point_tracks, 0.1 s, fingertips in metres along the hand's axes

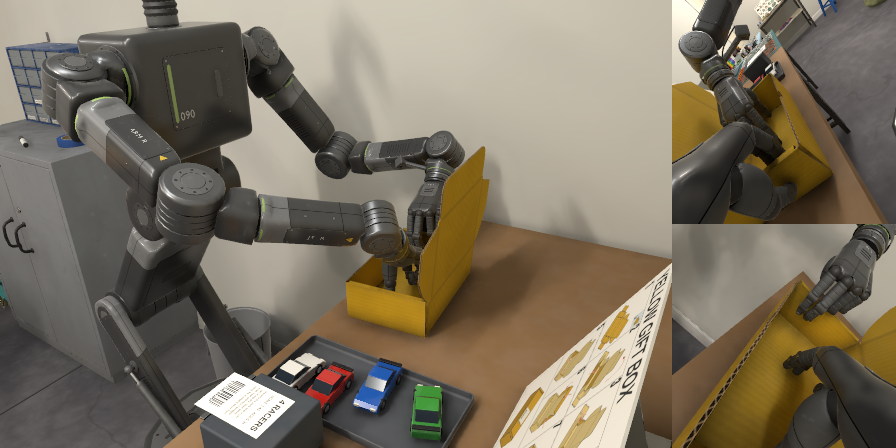R 133 139 1065, 12 91 40, 50 -40 77, 96, tips 15 -9 122, 24 106 124, 5 108 126, -10 41 66, -22 40 59. L 188 45 1194, 4 97 23, 52 -22 83, 6, tips 14 -38 123, 23 -60 124, 7 -59 124, -10 -43 56, -22 -42 51. Base. Camera 1390, -5 -91 -41
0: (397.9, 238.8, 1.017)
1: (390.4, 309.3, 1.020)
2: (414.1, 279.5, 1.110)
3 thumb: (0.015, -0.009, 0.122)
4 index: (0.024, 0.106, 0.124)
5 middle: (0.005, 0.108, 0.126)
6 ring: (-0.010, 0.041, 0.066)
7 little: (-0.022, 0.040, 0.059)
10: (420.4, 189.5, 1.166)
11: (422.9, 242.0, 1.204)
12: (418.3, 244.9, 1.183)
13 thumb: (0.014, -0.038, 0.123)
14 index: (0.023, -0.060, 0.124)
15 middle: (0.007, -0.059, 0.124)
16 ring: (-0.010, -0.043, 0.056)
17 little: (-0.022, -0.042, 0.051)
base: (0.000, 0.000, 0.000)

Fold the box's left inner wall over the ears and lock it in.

0: (397.7, 243.5, 1.018)
1: (390.4, 313.9, 1.022)
2: (413.7, 283.4, 1.111)
3 thumb: (0.011, -0.007, 0.122)
5 middle: (0.007, 0.107, 0.126)
10: (421.5, 189.8, 1.165)
11: (423.4, 242.6, 1.201)
12: (419.9, 244.9, 1.184)
13 thumb: (0.015, -0.043, 0.122)
14 index: (0.023, -0.058, 0.123)
15 middle: (0.006, -0.052, 0.121)
16 ring: (-0.011, -0.043, 0.056)
17 little: (-0.022, -0.042, 0.052)
